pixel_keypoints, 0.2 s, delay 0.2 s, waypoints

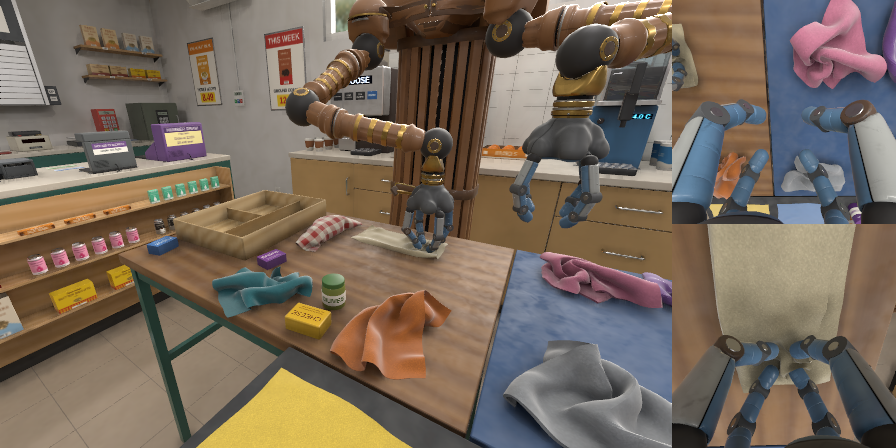R 264 57 885, 2 93 36, 99 -7 14, 27, tips 0 -23 178, 24 0 178, 0 24 178, -24 0 178. L 426 -25 611, 2 93 35, 98 -8 17, 70, tips 0 45 179, 45 0 179, 0 -45 179, -44 0 179. Base. Camera 391, -2 -93 -36

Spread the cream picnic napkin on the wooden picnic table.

R592470501578530499599527502t500488502i509501502m500509501r489500502 L723391499726478499690483502t500500500i499500500m500501500r501500500 B500500500
